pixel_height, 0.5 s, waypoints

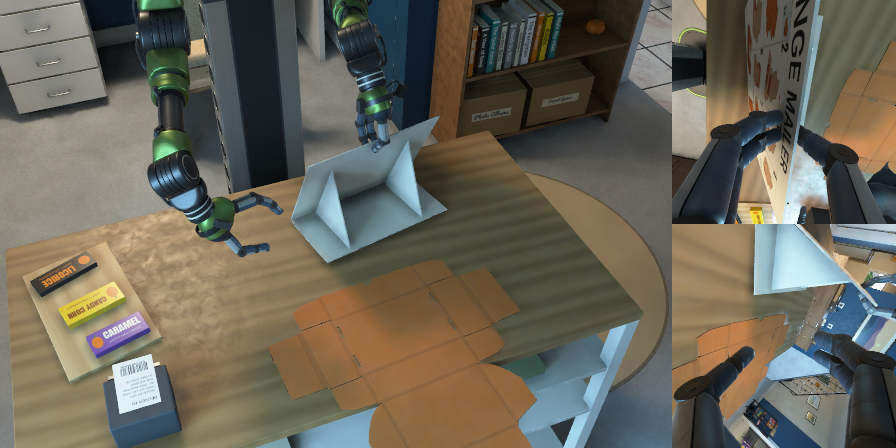R -160 1050 1072, 82 50 28, 30 -79 54, 65, tips 0 -42 146, 12 40 147, -12 40 147. L 65 1002 1282, -1 100 0, 50 0 -87, 0, tips 0 8 145, 12 -9 146, -12 -9 146. Base. Camera 1241, -1 70 72, 100 2 0

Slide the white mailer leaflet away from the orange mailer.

R267227191500500500501t500500500i500501500m500501500 L447121239500426499500t500481490i500516492m500515493 B500500500
